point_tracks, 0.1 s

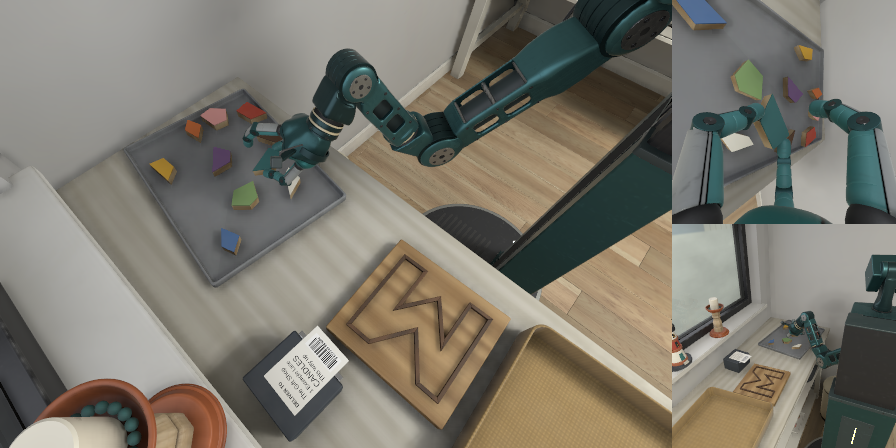R -138 -139 705, -74 9 67, -12 -99 0, 57, tips 0 -35 153, 36 21 152, -29 17 153. Base. Camera 677, 0 -47 -88
0: (307.1, 138.4, 0.624)
1: (268.6, 172.6, 0.705)
2: (264.0, 134.5, 0.705)
3: (0.000, -0.035, 0.153)
4: (0.036, 0.021, 0.152)
5: (-0.029, 0.017, 0.153)
base: (0.000, 0.000, 0.000)

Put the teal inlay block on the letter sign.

0: (307.2, 138.5, 0.624)
1: (268.2, 169.0, 0.705)
2: (264.6, 138.1, 0.705)
3: (0.000, -0.032, 0.152)
4: (0.037, 0.021, 0.152)
5: (-0.025, 0.014, 0.152)
base: (-0.059, 0.000, 0.000)
